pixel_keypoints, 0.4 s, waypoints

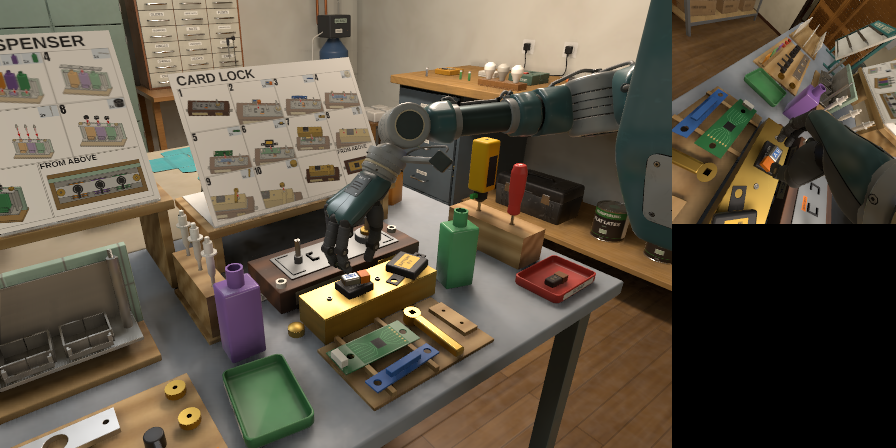R 33 56 751, 2 90 44, -81 27 -52, 33, tips 15 23 124, 24 71 126, 7 71 125, -10 40 66, -22 39 60. Camera 1288, -1 -90 -44

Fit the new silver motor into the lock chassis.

R519448500537549485502553513t500500500i500500500m500500500r500500500l500500500
